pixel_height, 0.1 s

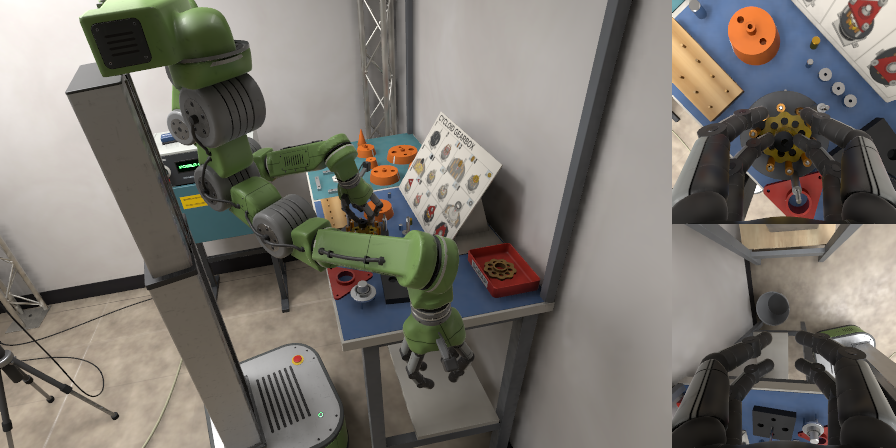R 110 627 454, 10 99 2, -98 10 -15, 25, tips 18 -20 146, 18 21 147, -18 21 147, -18 -20 147. L 14 649 998, 21 93 30, 81 0 -59, 35, tips 18 25 147, 18 -25 147, -18 -19 149, -18 19 149. Base. Camera 759, -6 56 83, 99 11 0

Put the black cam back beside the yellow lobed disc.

R436369131500500500500i500500500m500500500r500500500 L364215106500500500501i500500500m500505499r500495499
